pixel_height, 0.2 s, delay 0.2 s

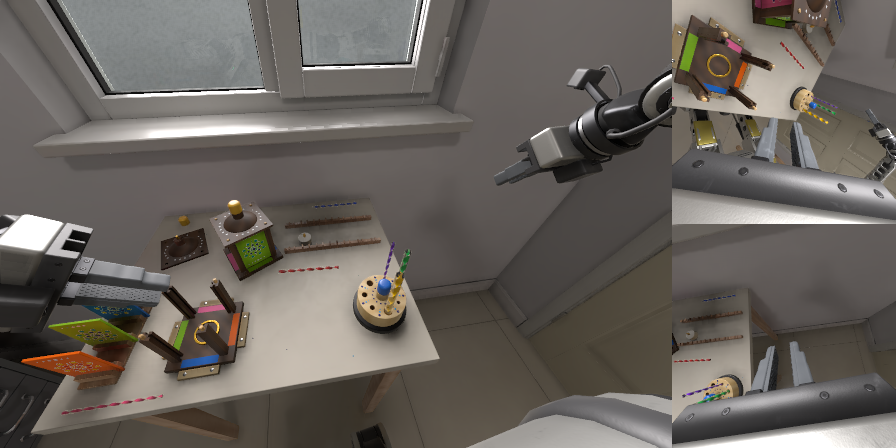R 319 218 362, -13 82 56, 97 0 24, 18. L -232 254 151, 66 70 27, 63 -71 31, 19. Base. Camera 472, 0 68 73, 100 0 0

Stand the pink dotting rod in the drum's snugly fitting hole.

R508176255 L057314230472477496500 B500500500
